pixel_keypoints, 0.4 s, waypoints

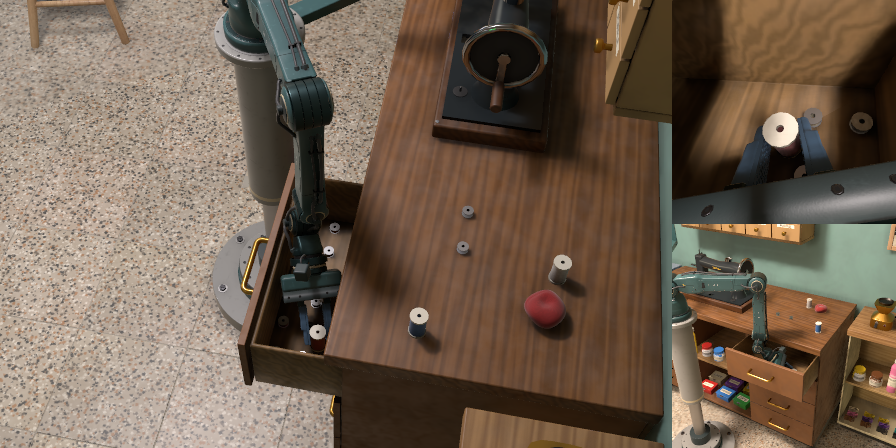R -34 211 1654, 12 99 6, -99 12 -9, 29. Camera 2087, 0 -59 -81

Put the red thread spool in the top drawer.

R474573500504663501458672499
